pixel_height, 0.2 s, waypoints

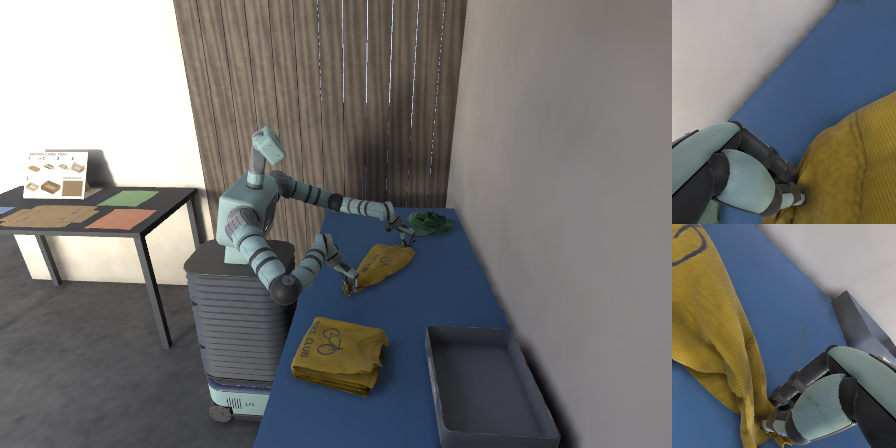R 39 831 1209, 4 100 -2, 87 -4 -49, 1, tips 12 29 105, 18 43 106, 4 43 106. L 308 831 1541, 5 100 0, -100 5 -1, 0, tips 12 -31 105, 18 -43 106, 4 -42 106. Base. Camera 848, -1 42 91, 100 2 0

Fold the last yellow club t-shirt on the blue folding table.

R351285032500500500499t505539478i496475485m500485491 L407242032500500500500t506461476i497525485m501514491 B500500500
